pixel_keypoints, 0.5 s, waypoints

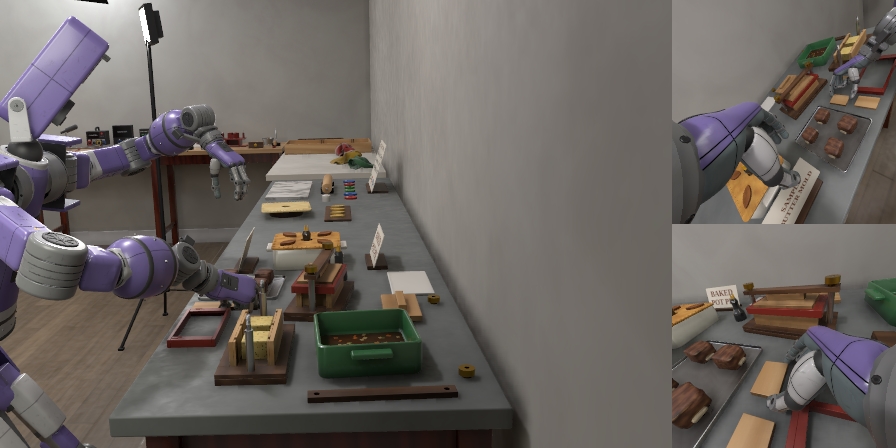R -206 181 1513, 3 59 80, 100 -3 -1, 36, tips 17 11 125, 16 81 126, 6 44 67, -10 40 59. L -280 -77 1761, 2 98 19, -85 -9 52, 54, tips 15 -12 125, 24 -81 125, 7 -81 125, -10 -40 66. Base. Camera 490, -3 -98 -20

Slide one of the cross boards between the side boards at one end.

R402493467397561452416561452t500517498i501483498m500501496r500501497 L390385500380453501404456499t500501500m500500500r500500500 B499500500
